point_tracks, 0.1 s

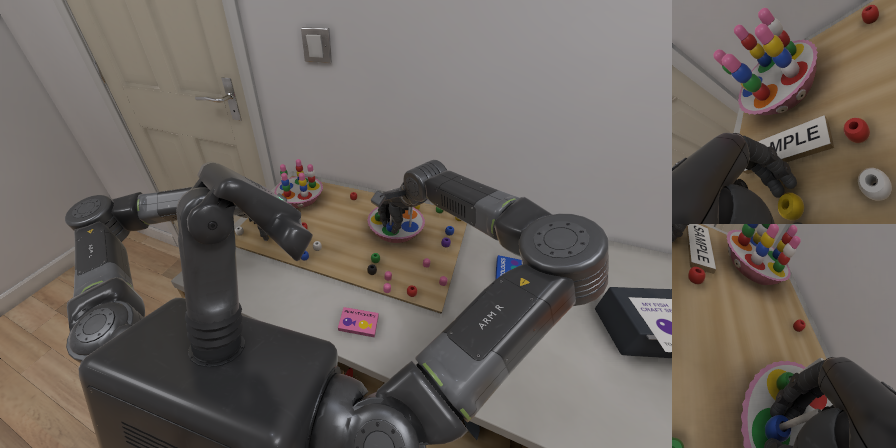R 146 4 889, 7 77 64, -37 -57 73, 17, tips 15 30 124, 24 63 125, 6 62 125, -10 41 59, -22 40 54. L -195 20 964, 7 77 64, -9 64 -76, 30, tips 14 -24 125, 24 -69 126, 7 -69 126, -10 -40 66, -22 -39 60. Base. Camera 1403, -7 -77 -64
0: (392.1, 186.6, 0.813)
1: (393.8, 228.7, 0.876)
2: (386.9, 220.6, 0.903)
3: (0.015, 0.030, 0.124)
4: (0.024, 0.063, 0.125)
5: (0.006, 0.062, 0.125)
6: (-0.010, 0.041, 0.059)
7: (-0.022, 0.040, 0.054)
10: (258.2, 195.6, 0.887)
11: (264.9, 235.7, 0.945)
12: (269.3, 224.2, 0.983)
13: (0.014, -0.024, 0.125)
14: (0.024, -0.069, 0.126)
15: (0.007, -0.069, 0.126)
16: (-0.010, -0.040, 0.066)
17: (-0.022, -0.039, 0.060)
base: (0.000, 0.000, 0.000)

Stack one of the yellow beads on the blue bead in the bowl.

0: (392.1, 186.6, 0.813)
1: (392.4, 227.0, 0.881)
2: (388.3, 222.1, 0.897)
3: (0.016, 0.033, 0.123)
4: (0.023, 0.060, 0.124)
5: (0.006, 0.060, 0.124)
6: (-0.010, 0.042, 0.059)
7: (-0.021, 0.040, 0.053)
10: (258.4, 195.7, 0.888)
11: (265.5, 234.7, 0.949)
12: (269.0, 225.3, 0.980)
13: (0.015, -0.030, 0.124)
14: (0.024, -0.065, 0.125)
15: (0.007, -0.066, 0.125)
17: (-0.021, -0.039, 0.060)
